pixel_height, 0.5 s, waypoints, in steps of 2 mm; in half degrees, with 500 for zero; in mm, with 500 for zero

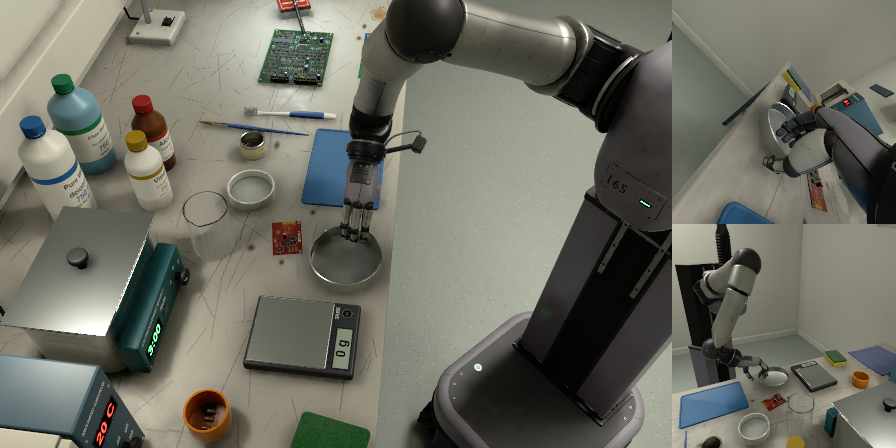R 41 796 651, -5 97 -25, -20 -25 -95, 30, tips 12 18 105, 18 60 105, 3 61 105, -10 61 102. Camera 1671, 0 77 64, 100 0 0

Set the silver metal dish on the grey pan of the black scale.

R362229437500500500490t500505500i500496500m500495500r500494500
